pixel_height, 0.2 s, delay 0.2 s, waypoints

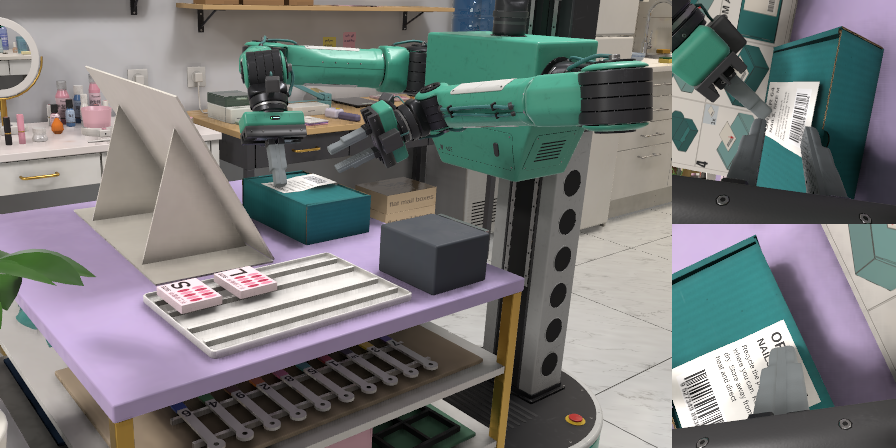R -91 322 1269, 17 86 -48, -93 -1 -36, 0. L 13 292 1327, -87 43 -22, 37 89 28, 30. Base. Camera 406, 1 30 95, 100 -3 0

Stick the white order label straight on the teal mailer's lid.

R279175091501499499501 L360132164500500500530 B500500500
